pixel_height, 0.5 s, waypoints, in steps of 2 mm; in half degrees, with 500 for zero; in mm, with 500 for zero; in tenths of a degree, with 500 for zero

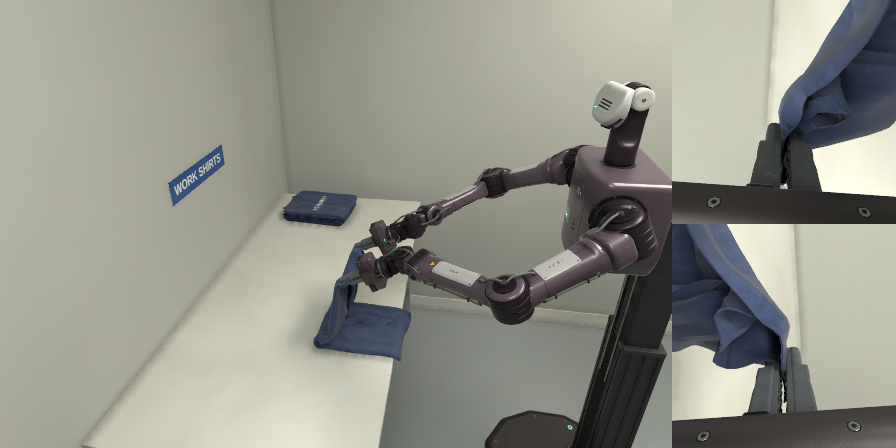R 46 833 1400, -86 46 20, -45 -89 10, 3. L -6 833 1195, -86 46 20, 45 89 -10, 4. Base. Camera 1909, -2 47 88, 100 4 0

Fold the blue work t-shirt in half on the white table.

R340241545501500505497 L324275545501500506498 B500500500
